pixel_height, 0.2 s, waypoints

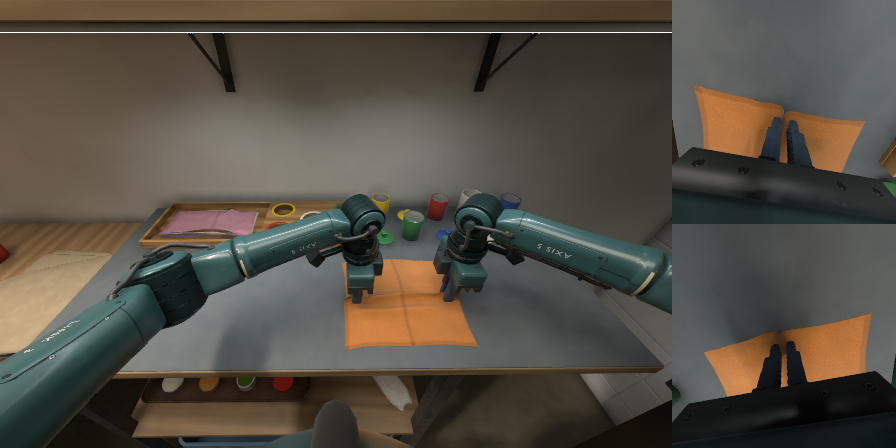R 243 468 357, 1 100 0, 0 0 -100, 9. L 44 468 353, 0 100 0, -1 0 100, 10. Base. Head 0 38. Camera 481, 0 61 79, 100 0 0

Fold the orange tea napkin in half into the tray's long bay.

R447294009499500500498 L355294010499500501498
